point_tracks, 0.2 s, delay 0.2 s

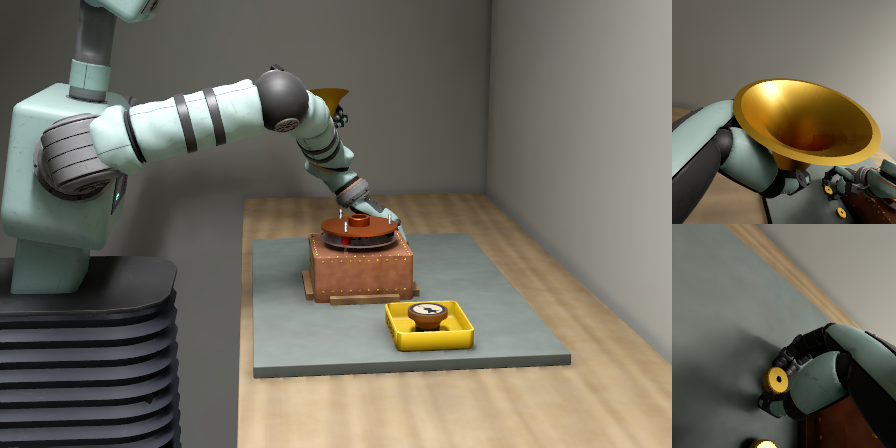R 86 59 1758, 1 97 24, 97 5 -25, 27, tips 13 20 105, 20 60 105, 5 59 105. L -21 -211 1979, 9 53 -84, -100 3 -8, 28, tips 13 -19 104, 20 -58 105, 5 -59 105. Base. Camera 1363, -1 -97 -25
0: (382.1, 191.1, 1.729)
1: (369.3, 254.4, 1.763)
2: (394.6, 256.0, 1.752)
3: (0.013, 0.020, 0.105)
4: (0.020, 0.060, 0.105)
5: (0.005, 0.059, 0.105)
10: (320.6, 96.2, 2.080)
11: (313.5, 120.9, 1.977)
12: (336.5, 120.4, 1.981)
13: (0.013, -0.019, 0.104)
14: (0.020, -0.058, 0.105)
15: (0.005, -0.059, 0.105)
base: (0.000, 0.000, 0.000)

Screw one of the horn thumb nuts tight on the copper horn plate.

0: (382.2, 191.3, 1.729)
1: (375.0, 254.9, 1.761)
2: (389.0, 255.8, 1.754)
3: (0.013, 0.024, 0.105)
4: (0.020, 0.054, 0.105)
5: (0.005, 0.052, 0.105)
10: (320.7, 96.1, 2.080)
11: (317.2, 120.8, 1.978)
12: (333.1, 120.4, 1.981)
13: (0.015, -0.031, 0.102)
14: (0.019, -0.052, 0.104)
15: (0.005, -0.053, 0.103)
